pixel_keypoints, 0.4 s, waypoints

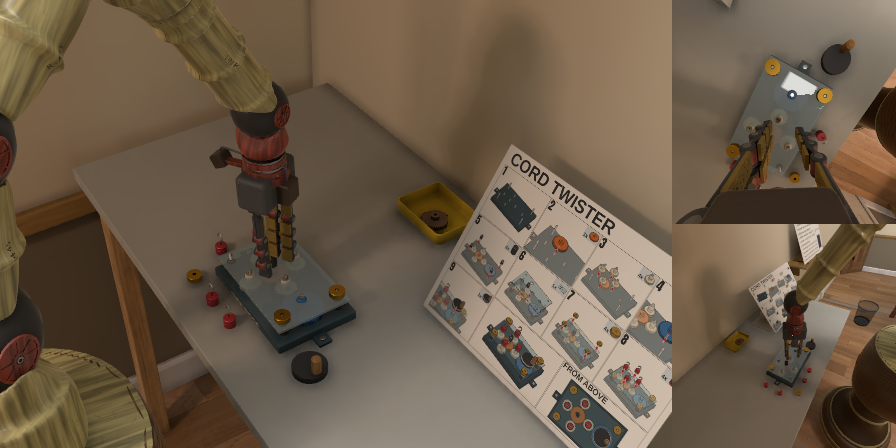R -100 52 1411, 2 77 64, -46 58 -68, 36. Base. Camera 1034, -1 -77 -64

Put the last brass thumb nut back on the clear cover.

R355439528365509528363543525 B500500500
